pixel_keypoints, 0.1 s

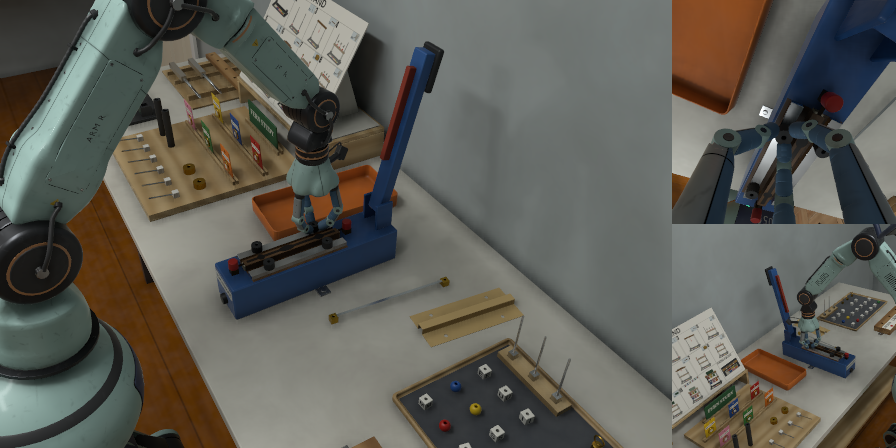R -43 -2 1229, 0 78 62, 41 57 -71, 14, tips 0 -15 146, 13 7 145, -13 8 146. Base. Camera 863, 0 -78 -62

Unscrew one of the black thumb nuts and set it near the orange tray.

R476420500473494494481500506t500508496i490495495m511493494
